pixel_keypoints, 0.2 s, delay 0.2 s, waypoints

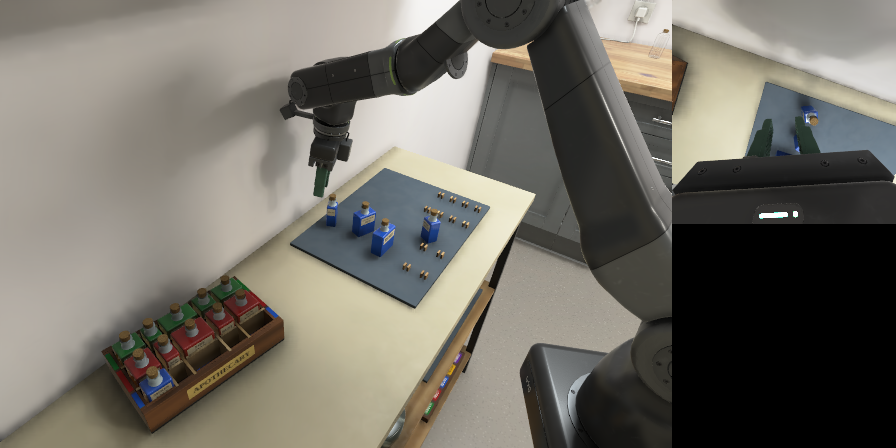R -31 -79 916, -15 77 62, 20 -59 78, 30. Base. Camera 638, 4 -79 -61

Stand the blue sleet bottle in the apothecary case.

R506363558495446555498428553 B500500500
